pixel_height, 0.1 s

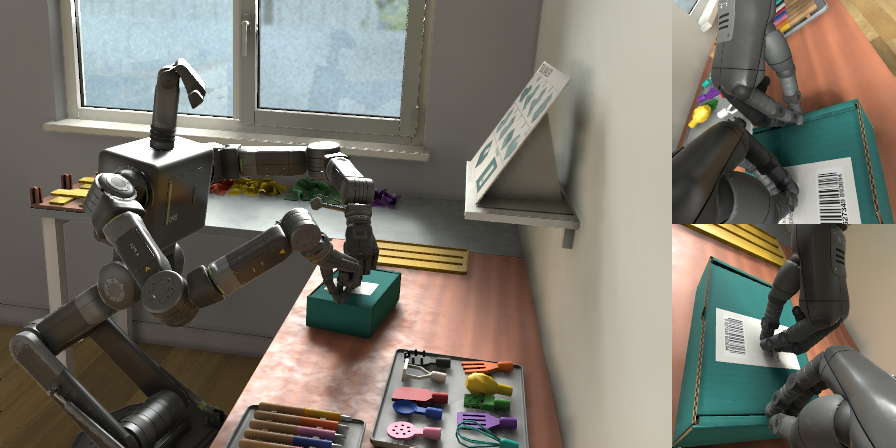R 33 642 1476, 7 100 6, 77 -10 63, 0, tips 15 44 124, 24 50 125, 6 50 124, -11 42 56, -22 42 51. L 68 642 1564, 0 100 -1, -10 1 100, 0, tips 14 -43 123, 19 -50 125, 5 -47 123, -10 -43 56, -22 -42 51. Base. Camera 731, 1 30 95, 100 -4 0

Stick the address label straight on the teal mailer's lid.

R337297085500500500500t502513496i498493497m500494497r500500500l500500500 L343282082501510500501t505475488i500514494m500510495r500500500l500501501 B500500500
